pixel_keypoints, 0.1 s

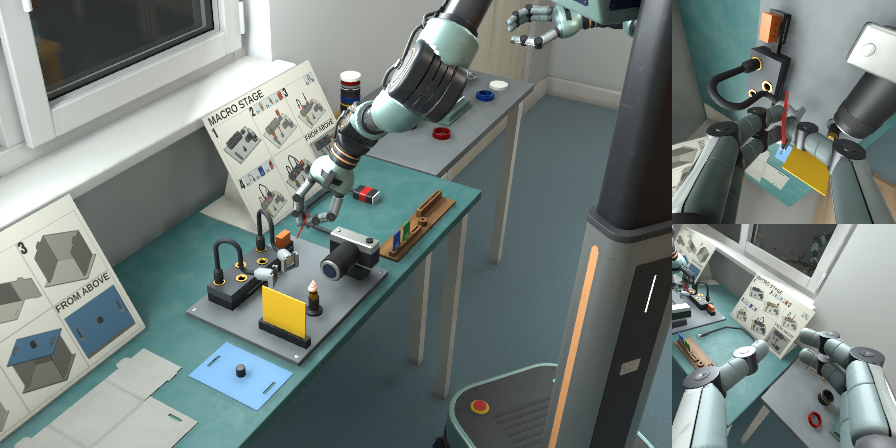R 415 -444 1799, -97 19 16, -7 -84 54, 30, tips 0 -24 146, 12 23 146, -12 23 147. L -61 -10 1584, -48 76 43, 84 54 -1, 0, tips 0 8 144, 12 -6 146, -12 -5 146. Base. Camera 1744, 0 -84 -55

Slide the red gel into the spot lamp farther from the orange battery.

R730195500679226499675200501t500500500i500500500m500500500 L487437474459512472451503471t500478487i500518491m500519490 B500500500
